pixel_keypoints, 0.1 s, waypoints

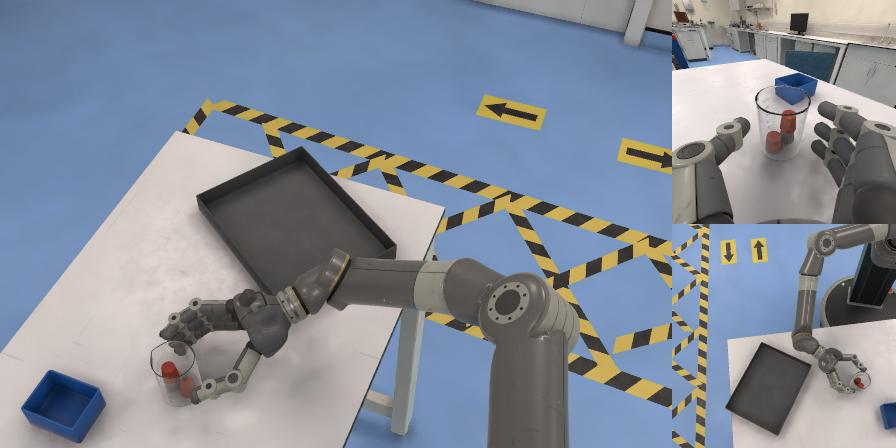R -237 227 1313, -87 49 -8, -43 -68 59, 88, tips 0 -59 176, 30 53 178, 0 53 178, -30 53 178. Camera 1196, -1 -66 -75

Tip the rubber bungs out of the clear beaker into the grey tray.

R409657497355749499335678496t500504500i500495500m500495500r500495500
